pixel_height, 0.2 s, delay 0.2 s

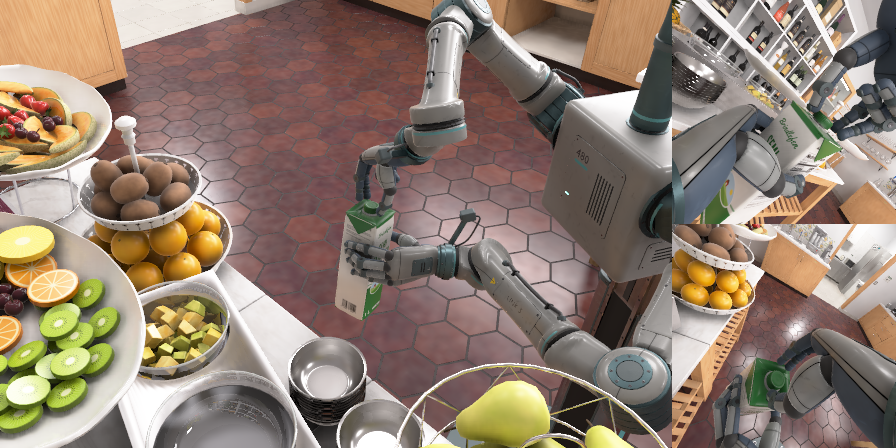R 65 633 861, -11 99 -9, -52 3 86, 39, tips 16 20 122, 24 75 123, 7 75 123, -9 32 79, -18 32 70. L 54 714 852, -76 8 65, 65 15 74, 61, tips 15 -10 123, 20 -88 123, 3 -85 123, -14 -84 120, -28 -92 103. Camera 833, 0 62 78, 100 0 0

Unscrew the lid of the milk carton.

R372199201501499501490t500505500i500494500m500496500r500500499l500501501 L365237123500500501485t504463490i500509501m501510499r500504500l500500500
